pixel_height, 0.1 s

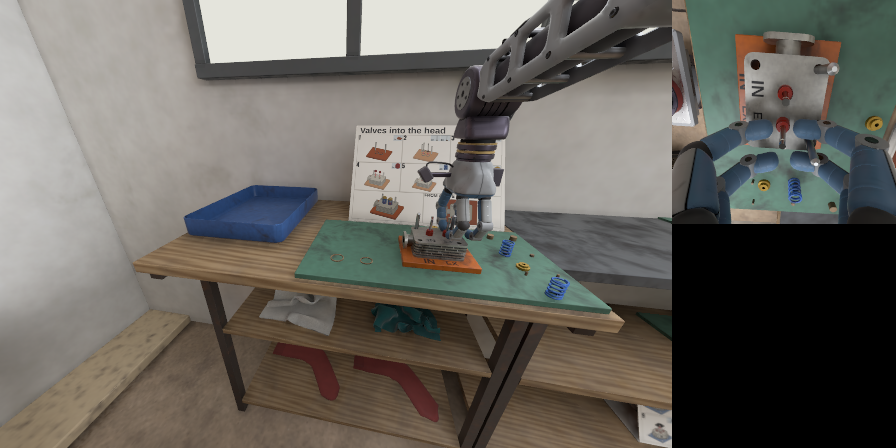R 243 202 406, 0 100 -1, 9 1 100, 18, tips 19 -18 130, 18 17 130, -18 13 130, -18 -14 130. Base. Camera 261, 0 40 92, 100 0 0

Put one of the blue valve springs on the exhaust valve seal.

R456230070500500500504t500497500i500503500m500506500r500494500 B500500500
